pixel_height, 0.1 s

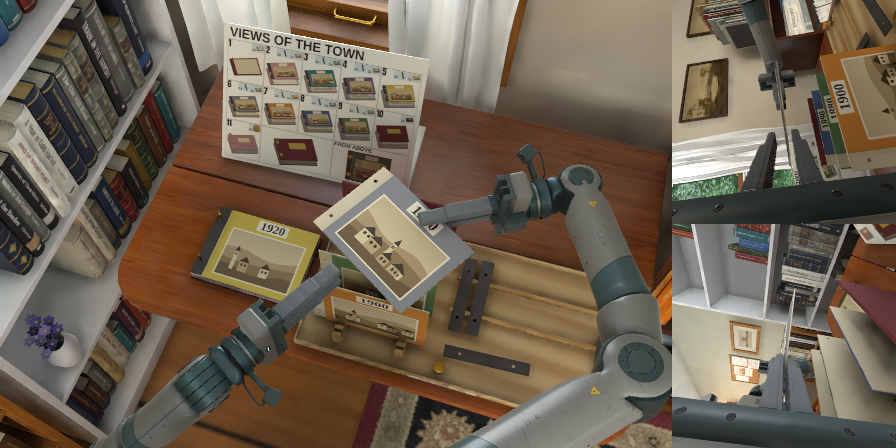R 104 1041 595, -98 4 -17, 3 100 5, 4. L -54 1046 497, 74 0 67, 0 100 1, 24. Base. Camera 1305, -4 87 49, 100 4 0

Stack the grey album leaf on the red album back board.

R426220261495502504496 L337275261500504500500 B500500500
